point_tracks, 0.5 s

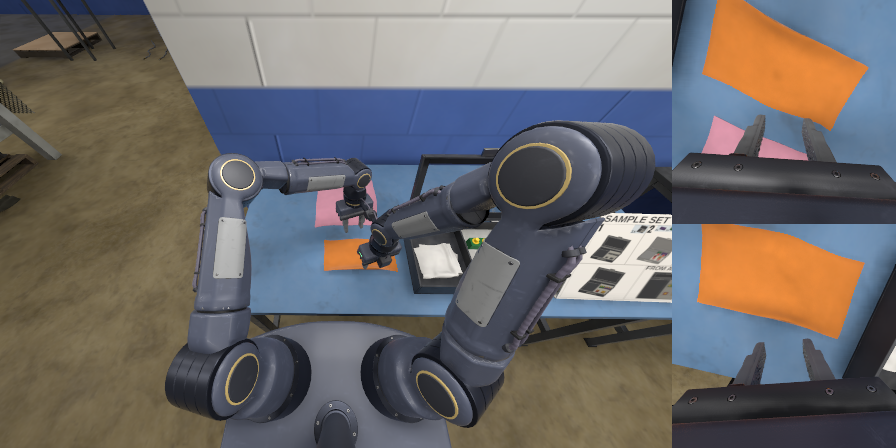R 117 120 704, -3 50 86, 94 -27 19, 45. L 61 9 783, 3 66 75, -94 27 -20, 45. Base. Head 0 54. Camera 744, 0 -58 -81
0: (379.9, 245.4, 0.601)
1: (362.5, 264.5, 0.698)
2: (381.4, 258.1, 0.711)
10: (353.6, 200.3, 0.693)
11: (343.7, 228.1, 0.776)
12: (361.0, 223.0, 0.789)
base: (0.000, 0.000, 0.000)
head: (0.000, 0.949)

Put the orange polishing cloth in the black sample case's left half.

0: (369.2, 246.2, 0.616)
1: (353.8, 261.0, 0.721)
2: (374.0, 260.3, 0.722)
10: (361.9, 202.1, 0.707)
11: (349.8, 227.4, 0.795)
12: (368.1, 226.9, 0.797)
head: (-0.002, 0.948)
